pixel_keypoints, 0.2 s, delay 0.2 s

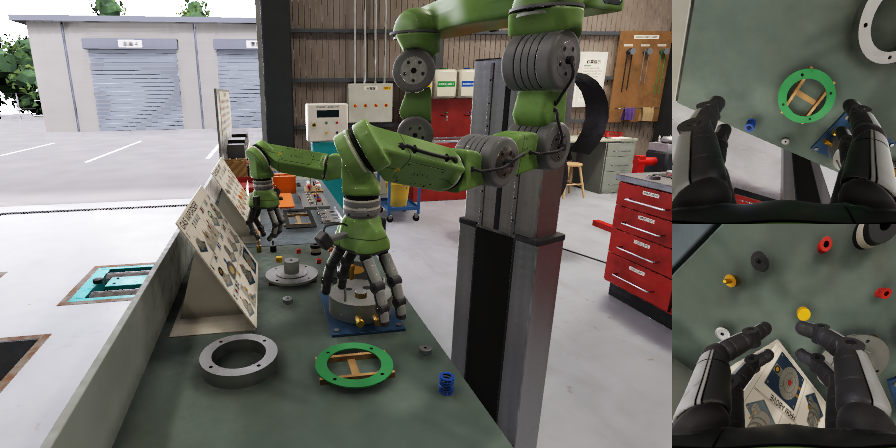R -222 34 1445, 2 96 27, 93 8 -37, 26, tips 18 -21 147, 18 21 146, -18 21 146, -18 -21 147. L 43 128 768, 1 96 28, -62 -21 75, 126, tips 18 74 147, 18 -74 147, -18 -74 147, -18 74 147. Base. Camera 519, -1 -96 -28

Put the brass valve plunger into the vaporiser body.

R417462549415513548424515549t500501500i500499500m500500500r500501500 L524510501 B500500500
